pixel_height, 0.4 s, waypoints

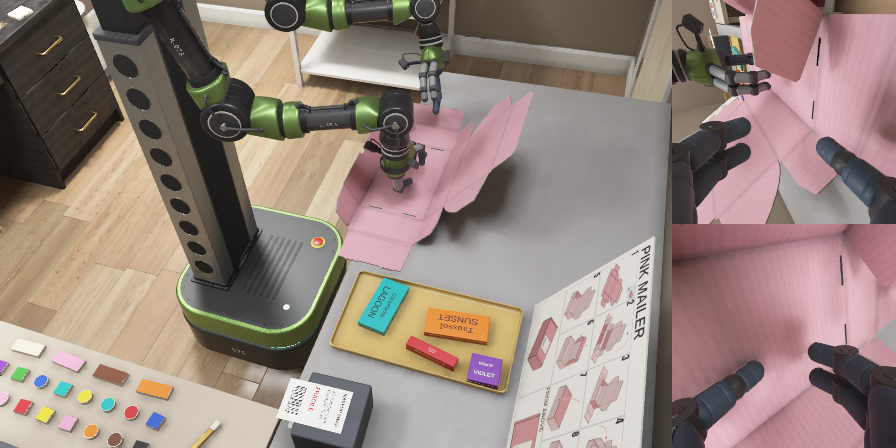R 87 1066 1096, 30 82 49, 42 -57 70, 35, tips 0 -25 144, 12 28 146, -12 28 146. L 151 1009 1277, -7 42 -90, 28 88 39, 53, tips 0 35 146, 12 -35 147, -12 -34 147. Base. Camera 1096, -7 75 66, 100 9 0

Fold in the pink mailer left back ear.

R410175017500500501537t500463501i500500500m500500500 L460106070492532486499t500500500i500500500m500500500 B500500500
